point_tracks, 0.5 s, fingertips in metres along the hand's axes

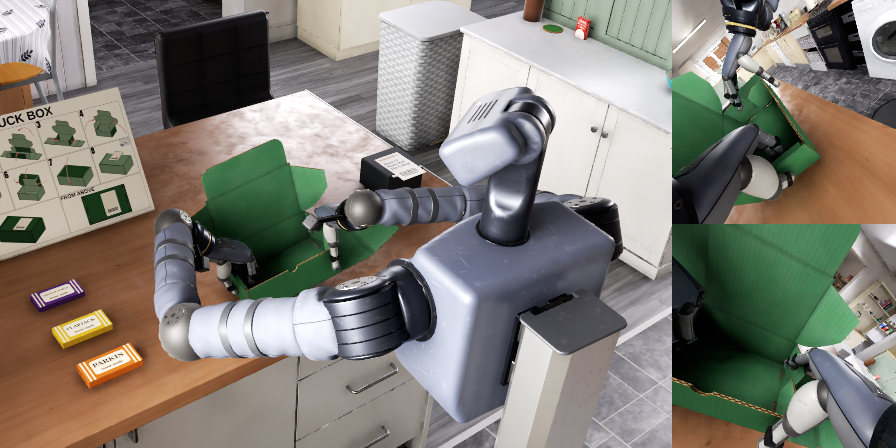R -25 46 1838, -12 73 68, -40 -66 64, 96, tips 15 -14 122, 21 105 124, 5 106 125, -15 110 120, -28 105 101. L -199 133 1795, 6 78 62, -90 32 -31, 6, tips 15 -37 124, 23 -58 125, 6 -57 124, -10 -43 55, -22 -42 51. Base. Camera 2129, 6 -82 -57
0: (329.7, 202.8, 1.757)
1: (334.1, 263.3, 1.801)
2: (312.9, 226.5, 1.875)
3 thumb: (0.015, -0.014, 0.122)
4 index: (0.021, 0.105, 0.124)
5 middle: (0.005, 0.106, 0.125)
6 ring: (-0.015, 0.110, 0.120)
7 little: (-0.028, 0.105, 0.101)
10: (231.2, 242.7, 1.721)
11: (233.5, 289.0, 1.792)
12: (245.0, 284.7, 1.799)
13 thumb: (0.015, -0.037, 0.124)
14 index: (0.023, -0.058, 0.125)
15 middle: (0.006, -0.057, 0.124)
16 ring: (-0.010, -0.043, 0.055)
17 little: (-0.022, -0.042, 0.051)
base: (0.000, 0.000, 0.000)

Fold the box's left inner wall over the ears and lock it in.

0: (342.0, 191.7, 1.747)
1: (345.7, 252.9, 1.791)
2: (324.2, 216.2, 1.865)
4 index: (0.021, 0.107, 0.123)
5 middle: (-0.004, 0.115, 0.122)
6 ring: (-0.005, 0.103, 0.122)
7 little: (-0.028, 0.106, 0.101)
10: (232.1, 236.6, 1.712)
11: (232.4, 284.3, 1.781)
12: (247.9, 278.6, 1.792)
13 thumb: (0.015, -0.032, 0.124)
14 index: (0.023, -0.063, 0.125)
15 middle: (0.006, -0.062, 0.123)
16 ring: (-0.010, -0.042, 0.056)
17 little: (-0.021, -0.042, 0.051)
